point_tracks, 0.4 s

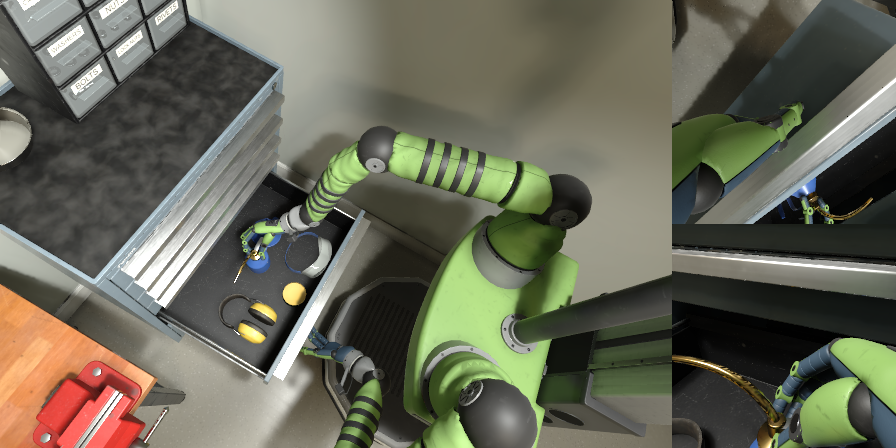R -257 98 1283, -37 74 56, -91 -41 -6, 32, tips 13 20 147, 24 65 144, 5 70 145. L -79 291 1152, -64 -77 -1, 31 -25 -92, 0, tips 73 -112 91, 22 -80 122, 5 -84 129. Camera 1384, 17 -40 -90
0: (266.8, 225.9, 1.216)
1: (263.9, 256.1, 1.285)
2: (249.3, 249.7, 1.282)
3: (0.013, 0.020, 0.147)
4: (0.024, 0.065, 0.144)
5: (0.005, 0.070, 0.145)
10: (334.4, 353.3, 1.153)
11: (309.0, 322.1, 1.143)
12: (307.3, 322.2, 1.161)
13: (0.073, -0.112, 0.091)
14: (0.022, -0.080, 0.122)
15: (0.005, -0.084, 0.129)

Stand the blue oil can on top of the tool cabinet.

0: (271.6, 217.7, 1.145)
1: (266.2, 249.2, 1.213)
2: (255.1, 244.3, 1.211)
3: (0.018, 0.059, 0.143)
4: (0.020, 0.041, 0.134)
5: (0.005, 0.049, 0.137)
10: (334.6, 353.3, 1.153)
11: (309.1, 322.2, 1.143)
12: (307.4, 322.3, 1.161)
